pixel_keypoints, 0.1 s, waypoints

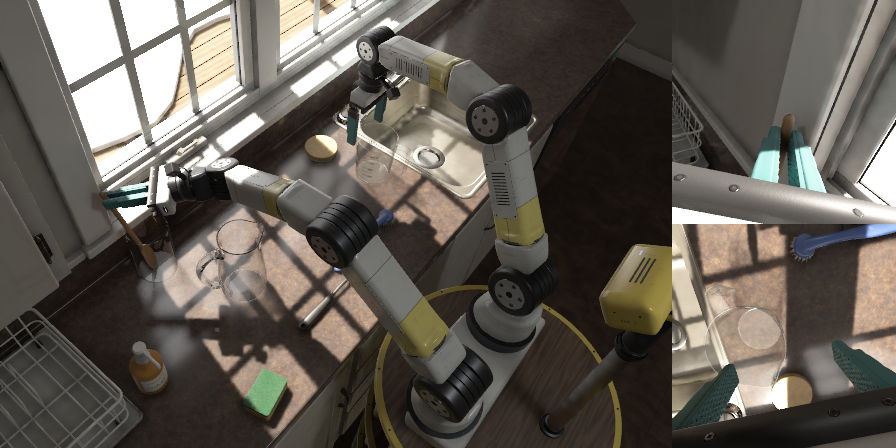R 79 -257 1589, -7 62 78, -62 59 -51, 110. L -496 -52 1300, -98 17 5, -11 -79 60, 11. Camera 1294, 7 -62 -79

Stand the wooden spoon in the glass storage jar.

R533303500 L327451502276459499275469504
